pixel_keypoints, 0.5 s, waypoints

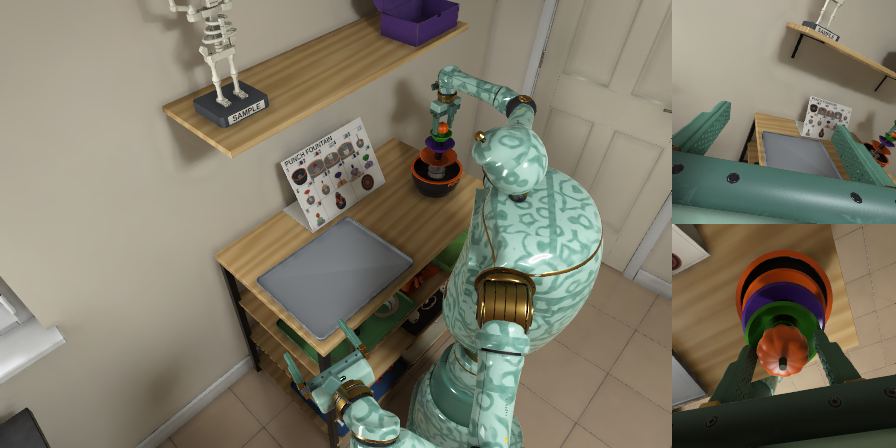R 407 -368 1790, 4 72 70, 83 -42 38, 62. L -37 229 901, -48 -54 69, 85 -49 21, 110. Base. Camera 1289, -4 -72 -70

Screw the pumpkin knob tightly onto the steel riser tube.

R608314501601362499608350502 L511748500
